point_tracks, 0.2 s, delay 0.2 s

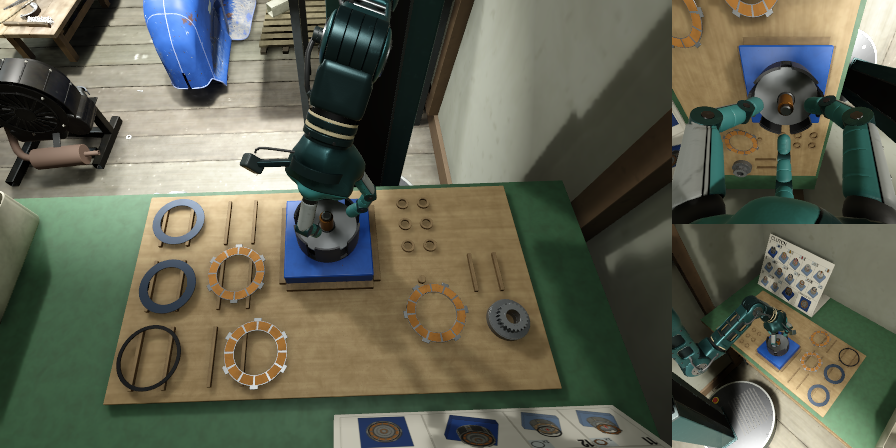R -13 -21 561, 0 47 88, 47 -78 41, 56, tips 0 -36 152, 31 18 152, -31 18 152. Base. Camera 1450, -1 -46 -89
0: (324.3, 160.3, 0.455)
1: (314.3, 228.9, 0.545)
2: (338.3, 191.0, 0.577)
3: (0.000, -0.036, 0.152)
4: (0.031, 0.018, 0.152)
5: (-0.031, 0.018, 0.152)
base: (0.000, 0.000, 0.000)

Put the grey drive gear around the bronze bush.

0: (383.2, 180.9, 0.437)
1: (362.7, 248.2, 0.527)
2: (384.9, 207.9, 0.558)
5: (-0.032, 0.018, 0.152)
